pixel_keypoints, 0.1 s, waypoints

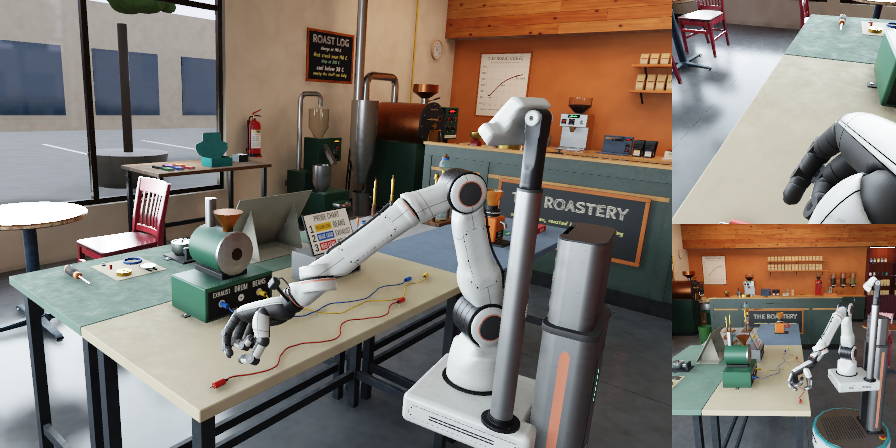R -248 336 1294, -37 90 -21, -72 -14 68, 15, tips 24 41 154, 24 93 157, 9 62 105, -14 57 94, -31 56 84. Base. Camera 691, 4 -97 -24

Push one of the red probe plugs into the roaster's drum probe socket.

R417640493404714488393706491t500500501i500499500m500500500r500500500l500500499 B500501500
